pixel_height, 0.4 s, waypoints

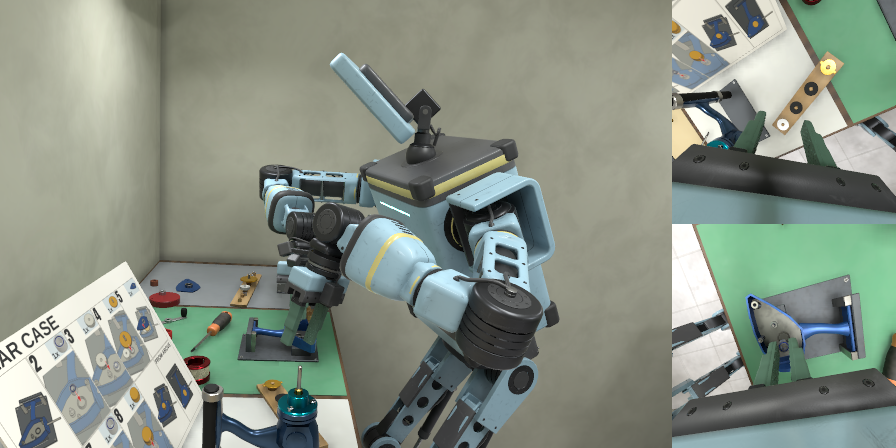R -57 454 1164, 1 98 -19, -100 0 -6, 15. L -37 373 846, -27 96 -10, 61 25 75, 50. Base. Camera 540, 1 19 98, 100 -7 0

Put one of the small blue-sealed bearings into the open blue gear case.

R298319071500498499485 L299336167
